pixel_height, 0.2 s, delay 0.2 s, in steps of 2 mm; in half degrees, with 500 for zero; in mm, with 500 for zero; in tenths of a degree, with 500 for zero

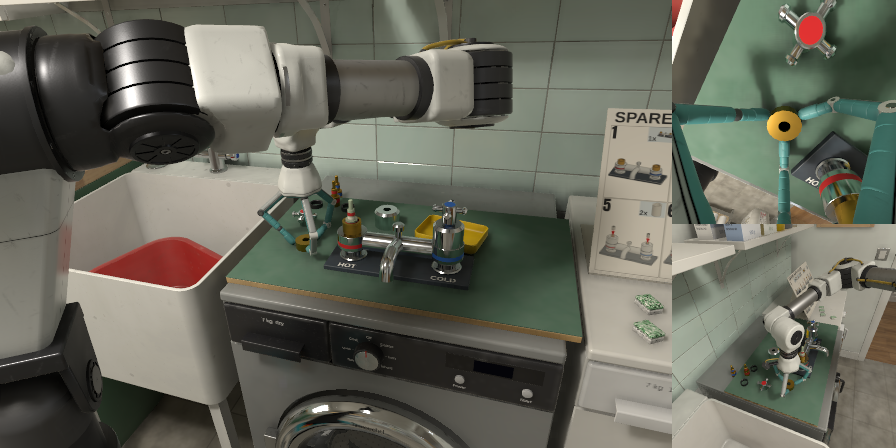R -95 535 861, 0 100 0, 97 0 -23, 43, tips 0 -28 167, 24 14 168, -24 14 167. Base. Camera 1383, -3 48 88, 100 6 0

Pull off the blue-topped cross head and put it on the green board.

R307232449500507500506t500497503i503502502m497502502 B500500500
